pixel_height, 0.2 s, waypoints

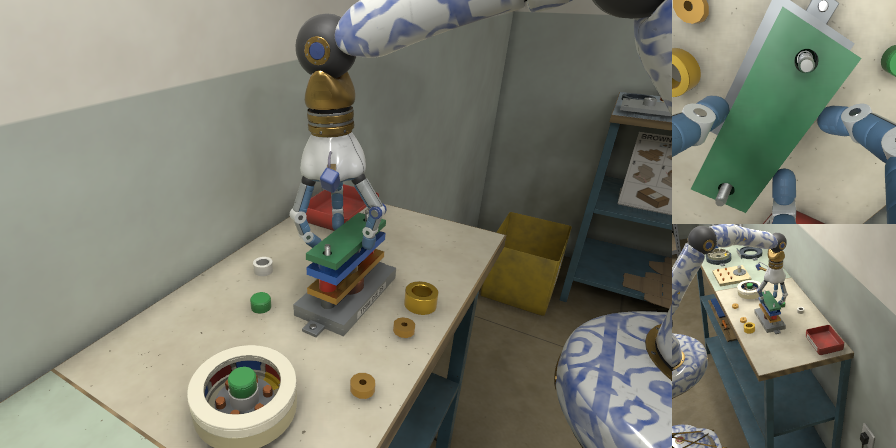R 3 325 580, 6 100 -3, -85 7 52, 62, tips 0 -49 147, 30 17 147, -29 17 146. Base. Camera 431, 0 47 88, 100 0 0

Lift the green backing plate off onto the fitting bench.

R337232106500500500486t500500500i489494500m510494500 B500500500
